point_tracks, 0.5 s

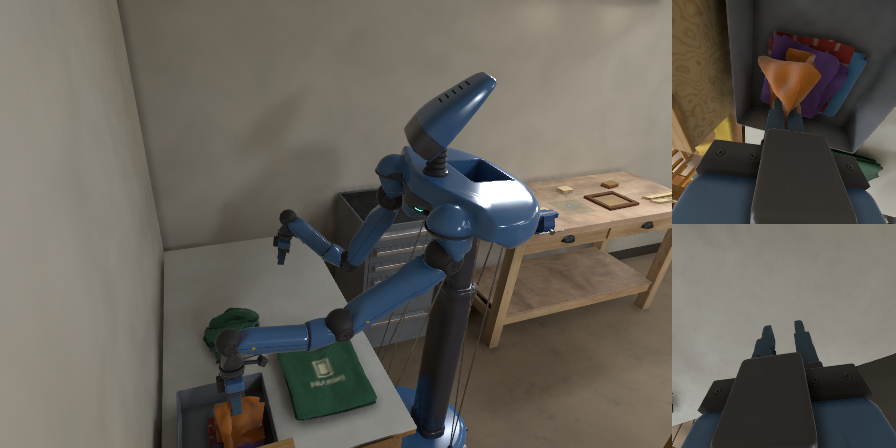R -250 160 1952, -21 83 52, -14 -55 82, 30. L -286 531 1239, 1 94 33, -32 -31 89, 7. Base. Camera 1206, 3 -88 -48
0: (283.7, 236.8, 1.890)
1: (280.0, 261.8, 1.931)
2: (279.5, 254.9, 1.972)
10: (231.8, 373.1, 1.199)
11: (235.1, 404.4, 1.251)
12: (236.1, 410.9, 1.227)
base: (0.000, 0.000, 0.000)

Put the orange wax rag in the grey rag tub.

0: (283.7, 236.8, 1.889)
1: (280.0, 261.8, 1.931)
2: (279.6, 254.9, 1.972)
10: (231.3, 367.4, 1.267)
11: (234.5, 403.0, 1.296)
12: (235.3, 407.2, 1.273)
